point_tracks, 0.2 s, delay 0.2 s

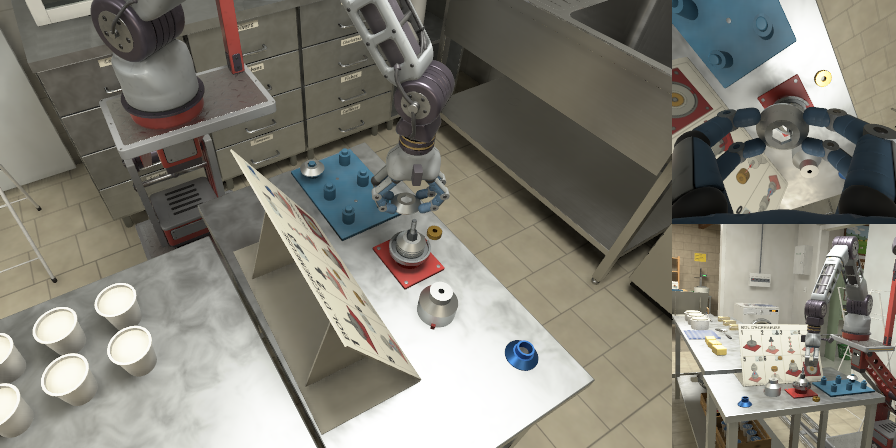R 136 -36 920, 0 66 75, 100 -1 1, 41, tips 19 -31 131, 18 27 130, -18 27 130, -18 -29 130. Base. Camera 1657, -1 -66 -75
0: (412.9, 157.0, 0.830)
1: (389.5, 204.7, 0.920)
2: (421.3, 204.3, 0.920)
3: (0.019, -0.031, 0.131)
4: (0.018, 0.027, 0.130)
5: (-0.018, 0.027, 0.130)
6: (-0.018, -0.029, 0.130)
base: (0.000, 0.000, 0.000)

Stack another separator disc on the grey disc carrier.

0: (422.4, 169.1, 0.811)
1: (401.8, 217.2, 0.900)
2: (426.4, 216.1, 0.901)
3: (0.019, -0.028, 0.130)
4: (0.018, 0.022, 0.128)
5: (-0.018, 0.022, 0.128)
6: (-0.018, -0.022, 0.128)
